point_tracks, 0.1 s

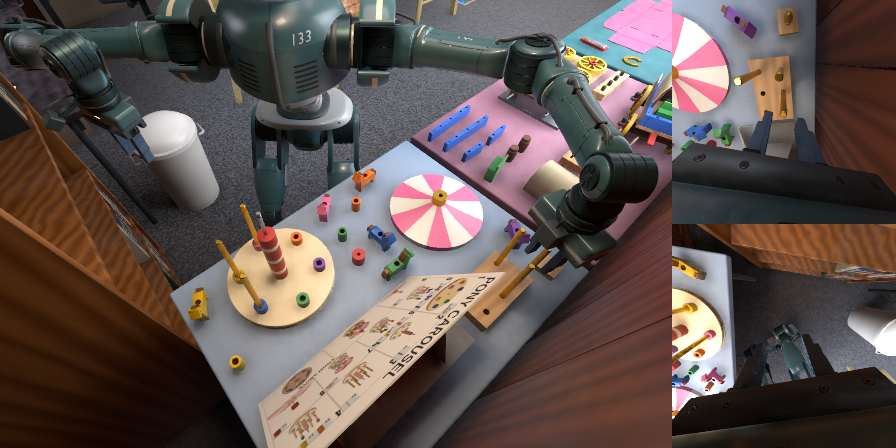R -420 -153 724, 3 56 83, -87 -39 30, 49. L 361 59 602, 4 56 83, 35 77 -54, 32. Base. Camera 750, -3 -56 -83
0: (103.0, 102.6, 0.624)
1: (148.3, 156.2, 0.714)
2: (125.6, 145.5, 0.734)
10: (577.3, 217.2, 0.503)
11: (549.7, 268.7, 0.588)
12: (530.1, 244.5, 0.616)
base: (0.000, 0.000, 0.000)

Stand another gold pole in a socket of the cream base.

0: (103.0, 102.4, 0.624)
1: (148.3, 156.1, 0.713)
2: (125.6, 145.4, 0.734)
10: (574.7, 219.3, 0.507)
11: (548.0, 270.3, 0.592)
12: (528.5, 246.2, 0.620)
